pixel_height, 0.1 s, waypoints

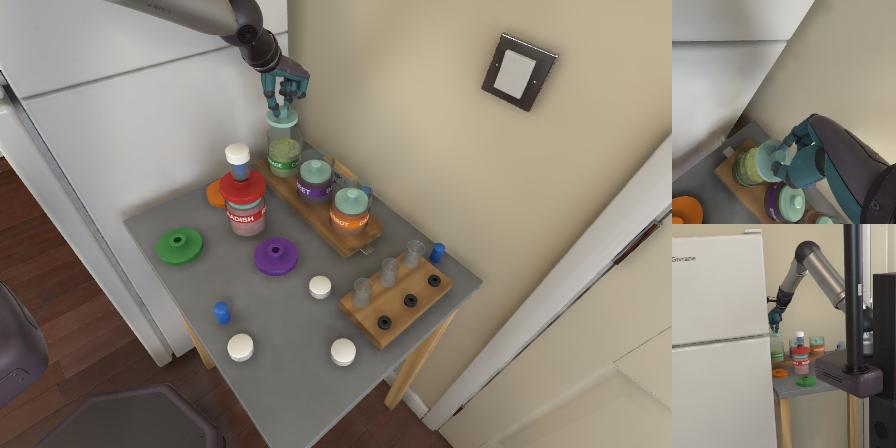R -85 433 715, 0 100 -1, 55 1 83, 7, tips 17 31 124, 17 62 125, 7 45 62, -10 43 56, -22 42 51. Camera 630, 5 74 67, 100 -7 0

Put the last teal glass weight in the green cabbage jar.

R283114175501500500493t502518494i502482493m500499501r500501500l501499501
